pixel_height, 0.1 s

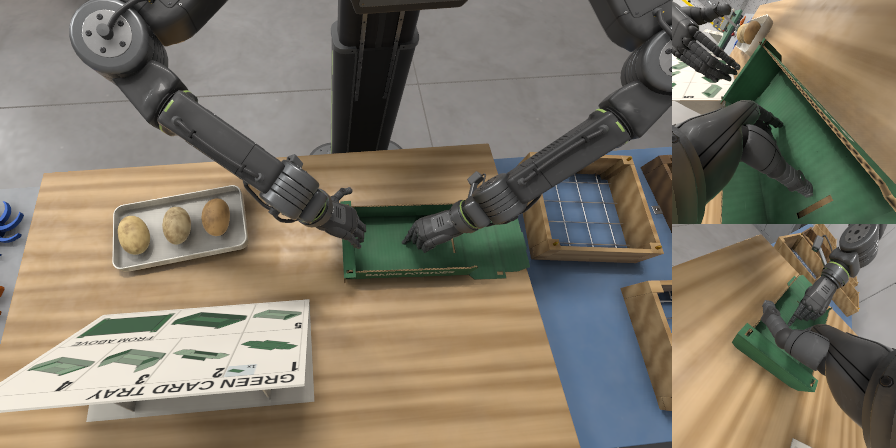R 8 653 254, -15 99 -1, 99 15 1, 10, tips 77 64 56, 18 89 104, 4 84 106, -10 91 102, -27 86 87. L 212 730 259, 6 99 -10, 100 -5 7, 58, tips 13 11 103, 13 -84 105, 5 -36 63, -8 -34 56, -18 -33 50. Base. Camera 745, 2 93 37, 100 -2 0

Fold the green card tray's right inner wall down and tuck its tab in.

R328228092501500499501t499499501i500500501m500500500r500500500l500501499 L423240004501500496502t500500500i503492497m500500500r500500500l500500500 B500500500
